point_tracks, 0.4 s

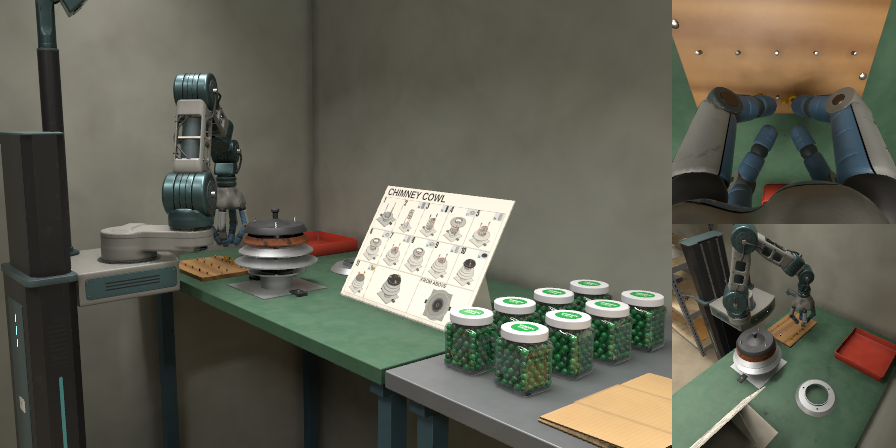R -321 46 2078, 1 99 16, 15 -16 98, 30, tips 0 -24 158, 24 0 158, 0 24 157, -24 0 158. Base. Camera 437, -1 -99 -15
0: (226.0, 198.5, 2.059)
1: (224.7, 240.1, 2.053)
2: (229.7, 237.1, 2.102)
3: (0.000, -0.024, 0.158)
4: (0.024, 0.000, 0.158)
5: (0.000, 0.024, 0.157)
6: (-0.024, 0.000, 0.158)
base: (0.000, 0.000, 0.000)

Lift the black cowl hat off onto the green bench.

0: (235.0, 176.0, 1.990)
1: (233.6, 218.9, 1.984)
2: (238.6, 216.4, 2.033)
3: (0.000, -0.025, 0.158)
4: (0.025, 0.000, 0.158)
5: (0.000, 0.025, 0.157)
